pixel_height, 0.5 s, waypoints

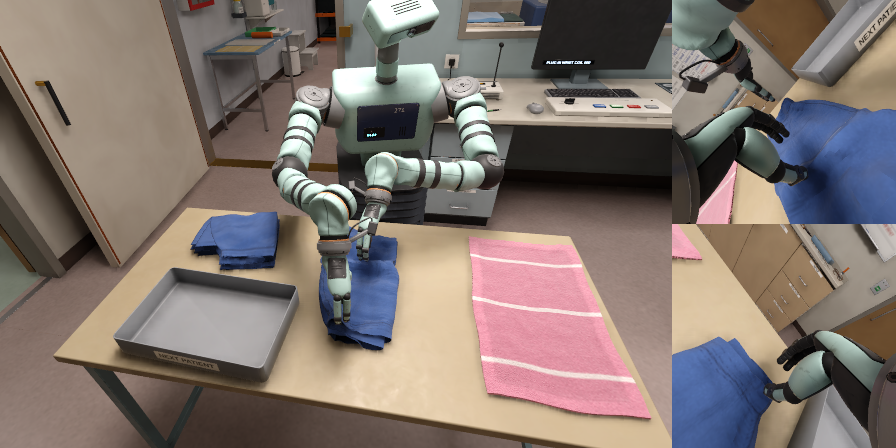R -13 566 473, 0 100 2, -1 2 -100, 31, tips 13 17 105, 18 61 105, 3 61 105. L 43 579 658, -6 98 -20, 28 21 94, 47, tips 13 -9 105, 18 -68 105, 3 -68 105. Base. Camera 653, -3 60 80, 100 5 0

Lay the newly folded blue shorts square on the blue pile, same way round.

R314236146504503500500t500500500i500500500m500500500 L400237138527506491497t500497500i500499500m500500500 B500500500
